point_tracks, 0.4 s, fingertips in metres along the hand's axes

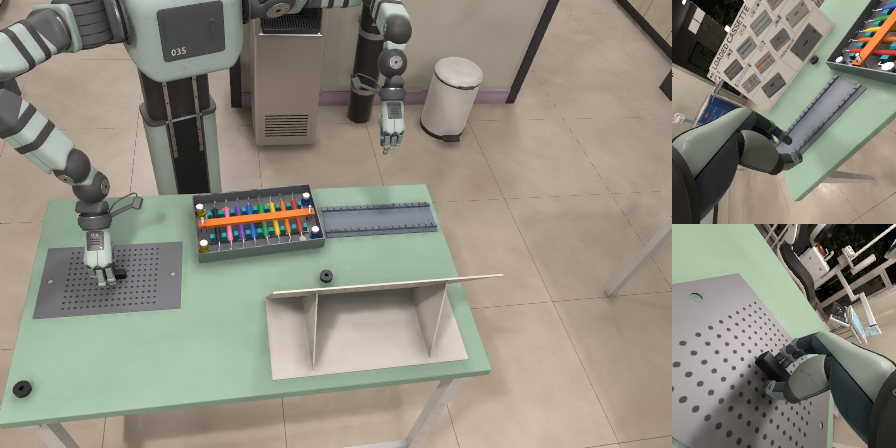R -494 108 1187, -10 64 77, 15 77 -62, 29, tips 13 18 105, 20 60 105, 5 60 105, -8 34 55. L 121 -194 1354, -9 64 76, -16 -77 62, 7, tips 12 -25 105, 13 -53 106, 5 -37 62, -8 -34 55. Base. Camera 1048, 11 -64 -77
0: (97.1, 238.9, 1.095)
1: (111.2, 263.3, 1.202)
2: (108.7, 281.7, 1.172)
3 thumb: (0.013, 0.018, 0.105)
4 index: (0.020, 0.060, 0.105)
5 middle: (0.005, 0.060, 0.105)
6 ring: (-0.008, 0.034, 0.055)
10: (391.4, 107.0, 1.262)
11: (382.1, 141.8, 1.362)
12: (384.4, 149.1, 1.345)
13 thumb: (0.012, -0.025, 0.105)
14 index: (0.013, -0.053, 0.106)
15 middle: (0.005, -0.037, 0.062)
16 ring: (-0.008, -0.034, 0.055)
base: (0.000, 0.000, 0.000)

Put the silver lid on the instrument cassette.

0: (97.2, 239.0, 1.097)
1: (111.3, 263.6, 1.204)
2: (108.9, 281.6, 1.174)
3 thumb: (0.013, 0.021, 0.105)
4 index: (0.020, 0.058, 0.105)
5 middle: (0.005, 0.059, 0.105)
10: (391.5, 106.9, 1.262)
11: (382.1, 141.8, 1.362)
12: (384.4, 149.1, 1.346)
13 thumb: (0.013, -0.025, 0.105)
14 index: (0.012, -0.053, 0.106)
